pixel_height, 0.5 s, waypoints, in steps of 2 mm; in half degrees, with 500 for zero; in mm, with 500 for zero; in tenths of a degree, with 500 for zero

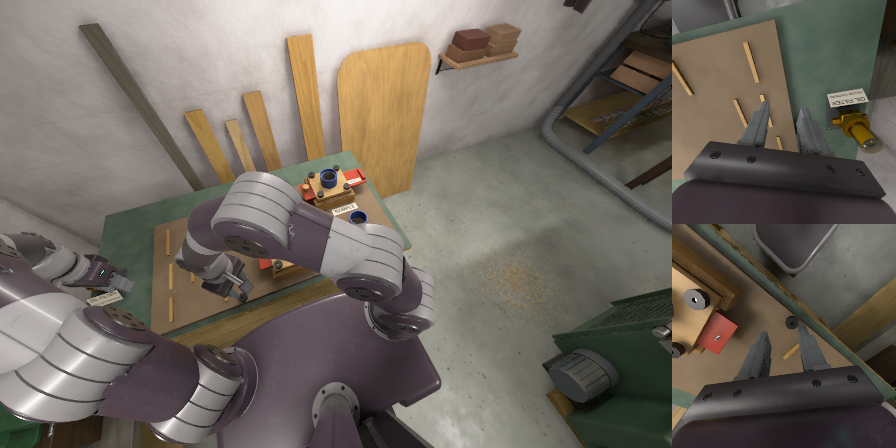R -281 645 198, 1 100 0, -30 1 -95, 40. L -600 619 189, 1 100 1, -100 1 -1, 40. Base. Camera 1614, 0 84 54, 100 0 0

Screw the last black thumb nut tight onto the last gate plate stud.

R236295458500494502500 L117286497500500501500 B500500500
